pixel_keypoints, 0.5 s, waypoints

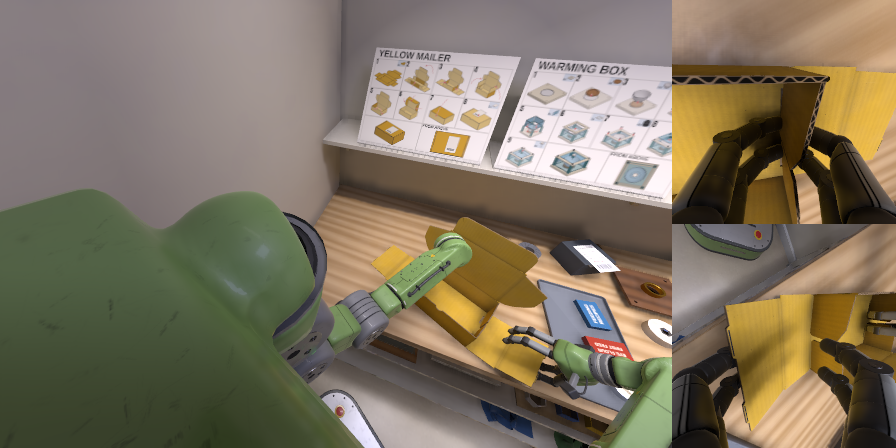R 510 351 615, -35 29 89, -55 -84 6, 80, tips 18 -48 146, 18 48 147, -18 48 147, -18 -48 147. L 295 202 816, -7 52 85, -64 -67 36, 0, tips 19 4 144, 18 -8 144, -18 -6 144, -18 6 145. Base. Head 54 46. Camera 746, 0 -69 -72

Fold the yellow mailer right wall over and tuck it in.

R739703506694713504672661506t501500501i500501500m500500500r500500500 L592567512576580511581586511t500473482i500539472m500539471r500461470 B500500500
